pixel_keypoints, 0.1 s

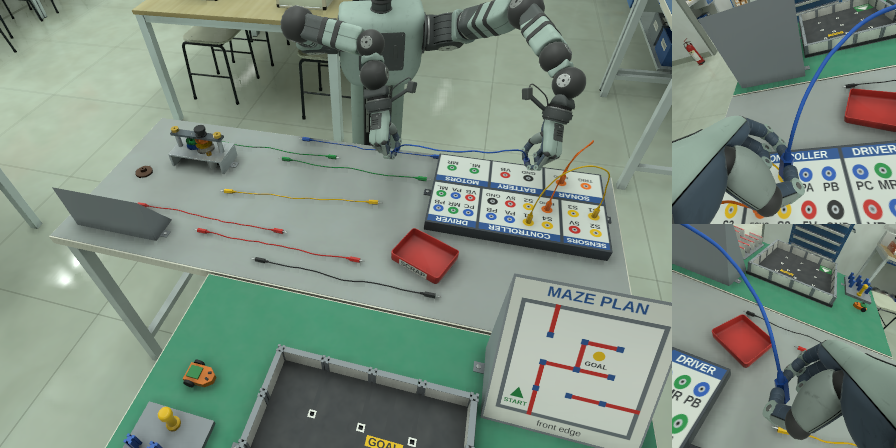R 155 -180 1159, 54 60 59, -43 80 -42, 2, tips 15 29 90, 15 49 92, 5 38 53, -9 36 47. L 460 -146 1102, -44 53 72, -19 -84 51, 2, tips 14 -28 90, 17 -48 91, 6 -38 53, -9 -36 47. Base. Camera 925, -5 -68 -73

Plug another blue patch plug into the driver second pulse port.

R536344499560392498558399501t500507496i501494497m500500500r500500500 L725360499684407497687415501t501492497i500508496m500500500r500500500 B501500499
